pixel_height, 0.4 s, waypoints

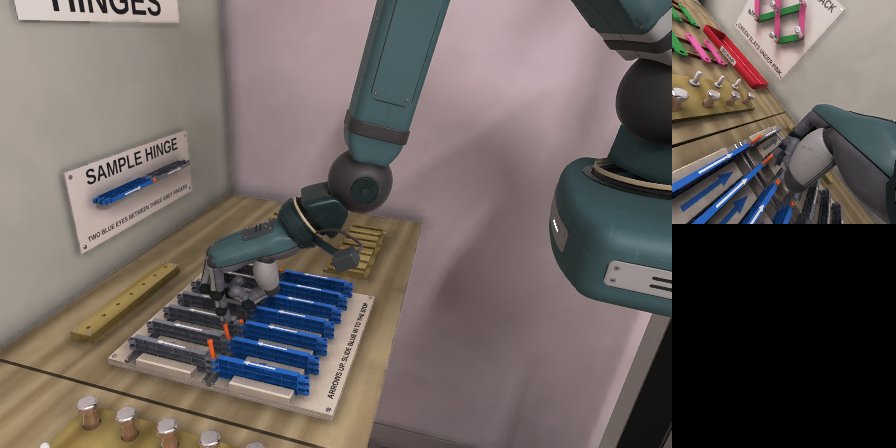R -122 341 468, -24 97 -2, -97 -24 -10, 0, tips 21 44 80, 17 48 124, 6 43 75. Base. Camera 414, 2 41 91, 100 -4 0

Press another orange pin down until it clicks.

R228320062500500500500t500500500i499503501m500500500 B500500500
